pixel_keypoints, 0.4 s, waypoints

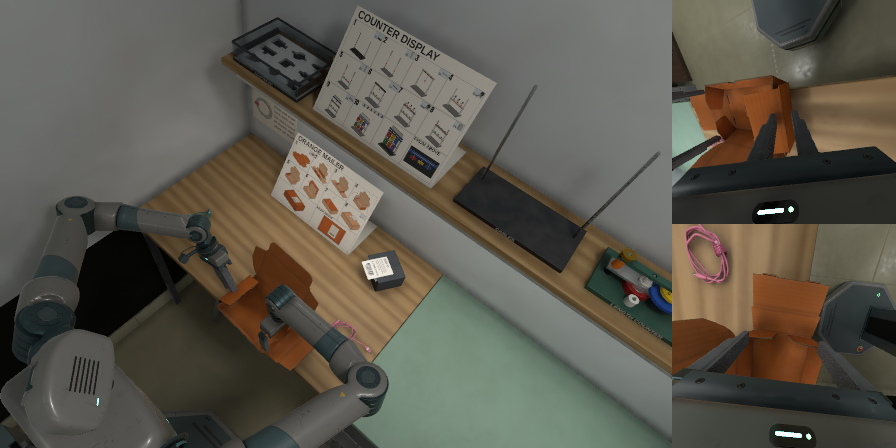R -179 357 1455, -10 56 83, -67 57 -47, 128. L -365 216 1533, 25 78 58, -70 -26 67, 28. Base. Camera 2308, 11 -56 -82

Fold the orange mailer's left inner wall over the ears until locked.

R445640505 L380555501392589499397595504 B500500500
